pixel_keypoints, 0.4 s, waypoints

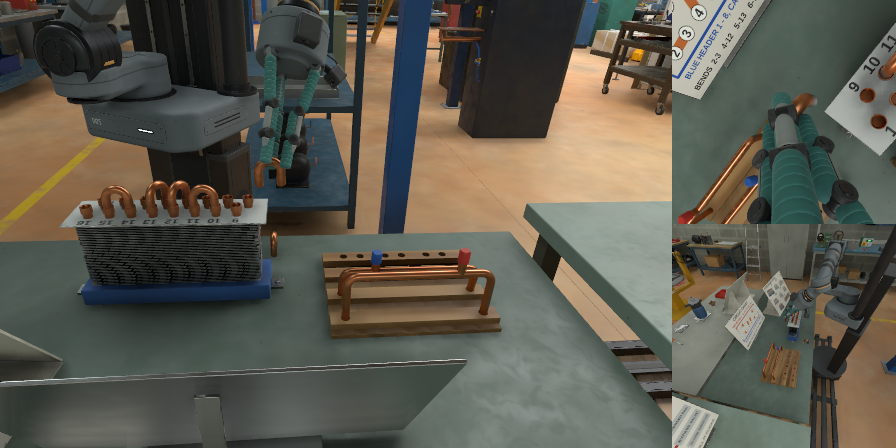R -85 -92 614, -14 98 -12, -99 -13 9, 17. Base. Camera 483, 3 -87 -49

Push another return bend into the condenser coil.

R412279562400393566381388572 B500500500
